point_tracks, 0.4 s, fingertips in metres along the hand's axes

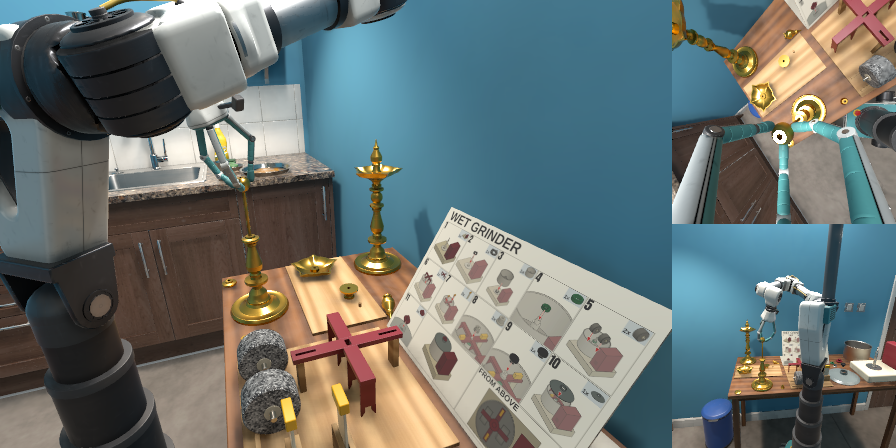R -210 -90 801, 27 78 57, -72 56 -42, 28, tips 0 -23 198, 16 9 198, -18 10 198. Base. Camera 509, -5 -94 -35
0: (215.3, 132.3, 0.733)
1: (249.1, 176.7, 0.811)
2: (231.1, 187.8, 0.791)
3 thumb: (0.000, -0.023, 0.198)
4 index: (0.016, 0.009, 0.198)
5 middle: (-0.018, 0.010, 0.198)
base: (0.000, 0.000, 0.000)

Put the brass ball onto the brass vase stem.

0: (219.8, 160.9, 0.753)
1: (249.7, 203.2, 0.828)
2: (237.6, 211.2, 0.814)
3 thumb: (0.000, -0.010, 0.195)
4 index: (0.000, 0.000, 0.192)
5 middle: (-0.001, -0.002, 0.192)
